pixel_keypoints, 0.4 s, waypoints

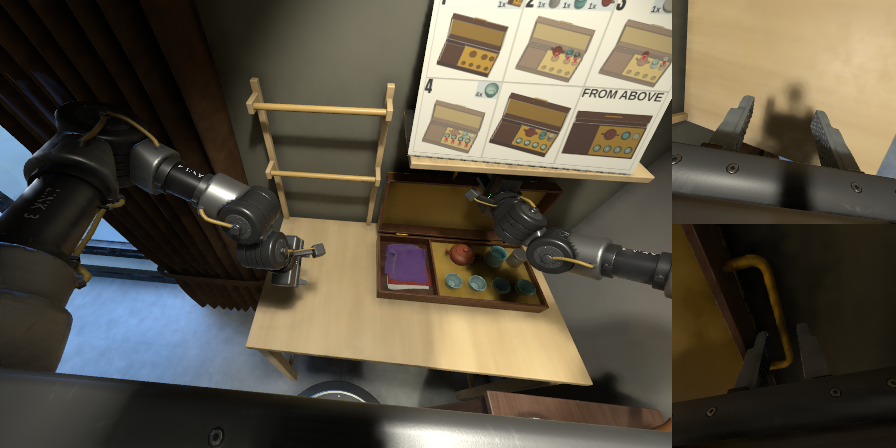R 413 -139 695, 9 -67 74, 2 -74 -67, 28. L -86 117 661, 24 33 91, -9 94 -32, 60. Base. Head 5 52. Camera 757, 0 -62 -78

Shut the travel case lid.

R662458517641431515648409516 L447551500 B500500500 E500500
